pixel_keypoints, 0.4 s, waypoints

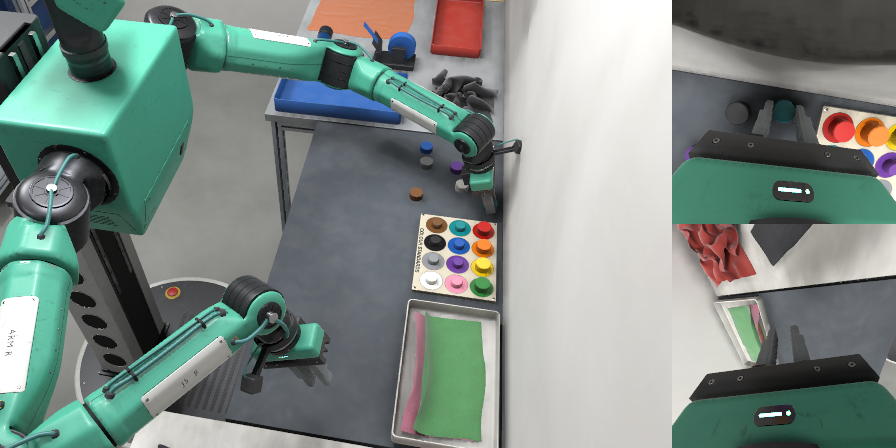R -30 252 1032, 42 65 63, -89 17 43, 20. L 363 -51 1476, 34 67 66, -19 74 -65, 31. Base. Camera 1092, 0 -66 -75

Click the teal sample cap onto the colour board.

R446668500 L644407496653473497653453494 B500500500
